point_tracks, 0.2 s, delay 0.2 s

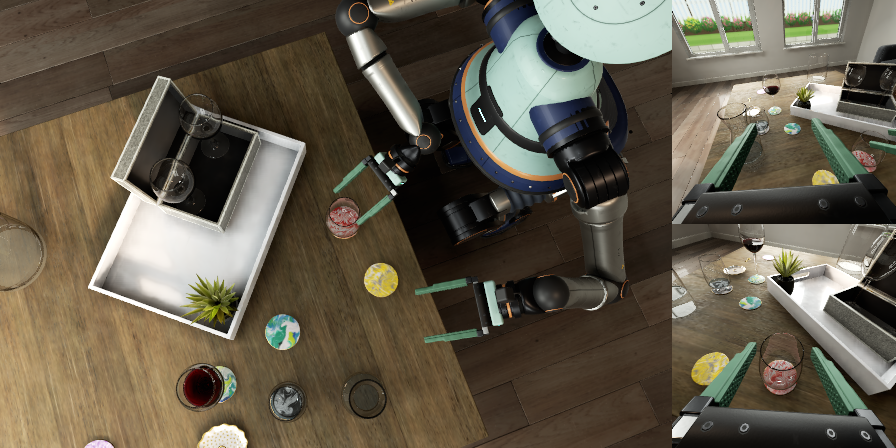R 33 -45 1327, -68 60 42, -57 -80 20, 80. L 173 174 1112, -94 21 26, -16 -96 21, 80. Camera 1422, 1 -23 -97
0: (387.4, 169.9, 1.276)
1: (362.3, 220.6, 1.317)
2: (337.0, 186.1, 1.337)
10: (488.6, 302.8, 1.081)
11: (420.4, 288.1, 1.123)
12: (430.5, 340.2, 1.102)

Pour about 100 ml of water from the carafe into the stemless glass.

0: (379.0, 137.4, 1.239)
1: (352.6, 190.0, 1.281)
2: (327.6, 154.5, 1.301)
10: (486.9, 308.1, 1.088)
11: (418.7, 295.1, 1.128)
12: (430.2, 346.8, 1.107)
